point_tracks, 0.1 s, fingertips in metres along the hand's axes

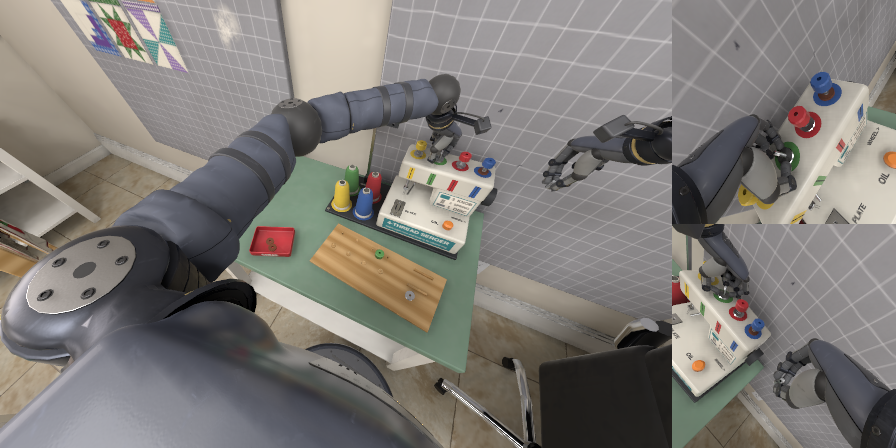R 477 -91 488, 0 59 81, 13 -80 58, 3, tips 15 37 125, 24 55 125, 7 55 125, -10 43 56, -22 42 51. L 296 -187 655, -6 61 79, -78 47 -42, 10, tips 17 -29 107, 18 -64 108, 6 -45 65, -10 -42 57, -22 -41 52. Base. Head 32 54. Camera 630, 0 -58 -81
0: (608.3, 130.4, 0.391)
1: (556.2, 184.9, 0.481)
2: (551.6, 177.5, 0.495)
3 thumb: (0.015, 0.037, 0.125)
4 index: (0.024, 0.055, 0.125)
5 middle: (0.007, 0.055, 0.125)
6 ring: (-0.010, 0.043, 0.056)
7 little: (-0.022, 0.042, 0.051)
10: (456.1, 118.8, 0.560)
11: (433.3, 160.9, 0.648)
12: (439.4, 157.2, 0.661)
13 thumb: (0.017, -0.029, 0.107)
14 index: (0.018, -0.064, 0.108)
15 middle: (0.006, -0.045, 0.065)
16 ring: (-0.010, -0.042, 0.057)
17 little: (-0.022, -0.041, 0.052)
base: (0.000, 0.000, 0.000)
head: (0.550, 0.951)

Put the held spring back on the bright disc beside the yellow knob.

0: (608.3, 130.3, 0.391)
1: (555.8, 184.3, 0.482)
2: (551.9, 177.9, 0.494)
3 thumb: (0.016, 0.047, 0.122)
4 index: (0.023, 0.052, 0.124)
5 middle: (0.006, 0.050, 0.122)
6 ring: (-0.011, 0.042, 0.057)
10: (456.7, 117.5, 0.558)
11: (433.7, 160.1, 0.645)
12: (439.8, 156.2, 0.659)
13 thumb: (0.017, -0.027, 0.107)
14 index: (0.018, -0.066, 0.108)
17 little: (-0.021, -0.041, 0.052)
head: (0.548, 0.950)
